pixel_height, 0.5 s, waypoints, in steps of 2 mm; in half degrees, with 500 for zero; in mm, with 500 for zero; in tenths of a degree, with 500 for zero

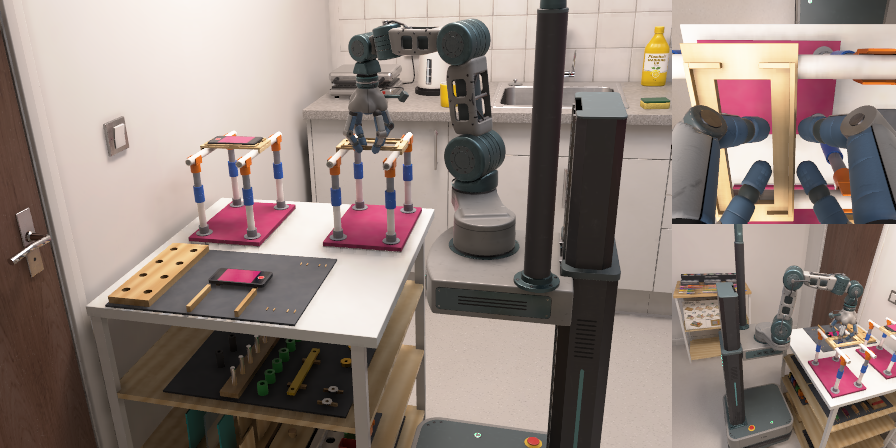R 62 517 1818, -1 100 0, -88 -1 -47, 43, tips 0 -31 156, 31 0 156, 0 31 156, -30 0 156. Base. Camera 1578, -2 38 93, 100 6 0

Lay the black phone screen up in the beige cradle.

R359134548515505511569t500461501i539500501m500539501r460500501 B500500500
